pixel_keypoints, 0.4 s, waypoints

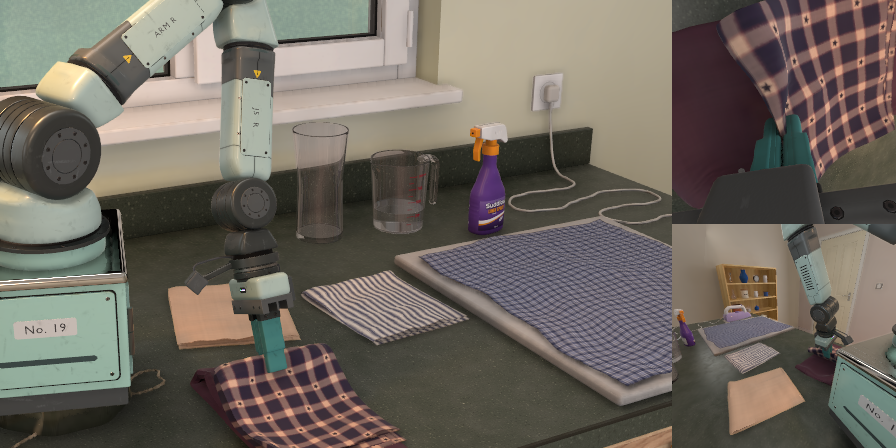R -88 193 1534, 18 98 3, 50 -7 -86, 6. Camera 767, 2 -94 -34

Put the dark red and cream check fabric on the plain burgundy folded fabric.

R407600530422722523429721526
